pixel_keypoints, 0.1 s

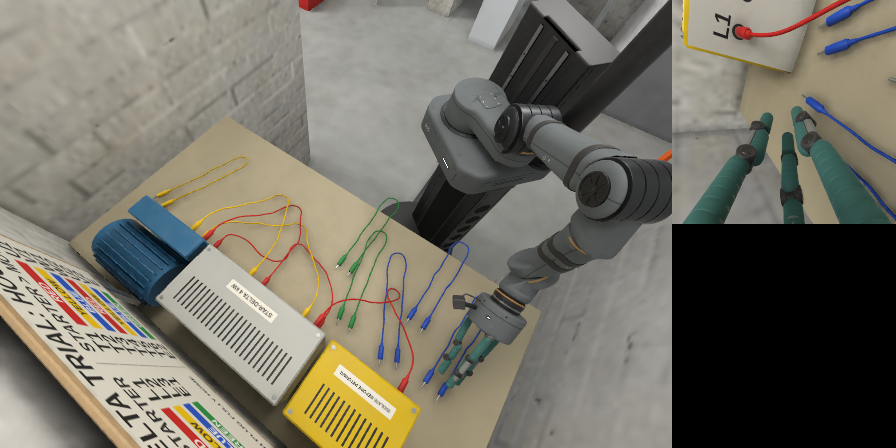R 261 343 683, -49 85 20, -56 -48 68, 30. Base. Camera 831, 3 -45 -90

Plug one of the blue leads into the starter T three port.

R642662506621737506603710506 B500500500
